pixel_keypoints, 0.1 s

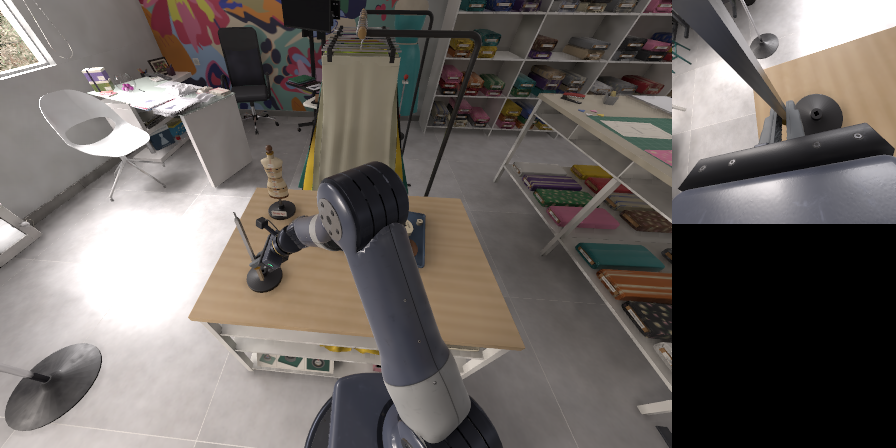R -250 118 736, -74 44 51, 7 -70 71, 10. Base. Head 6 45. Camera 1534, 0 -70 -71

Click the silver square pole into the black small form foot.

R440532531415557533417549524 B500500500
